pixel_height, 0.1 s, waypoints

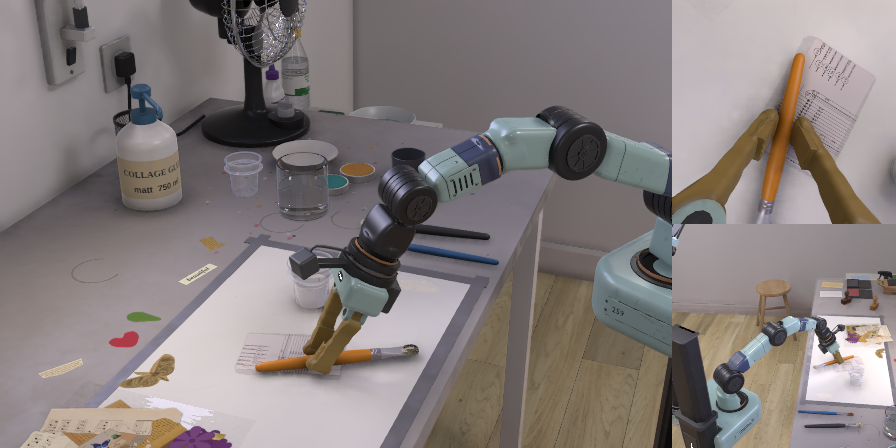R -28 653 948, -45 89 -7, -16 0 99, 14. Camera 671, -1 45 89, 100 1 0

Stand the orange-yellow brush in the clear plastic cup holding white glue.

R318355014500500500493
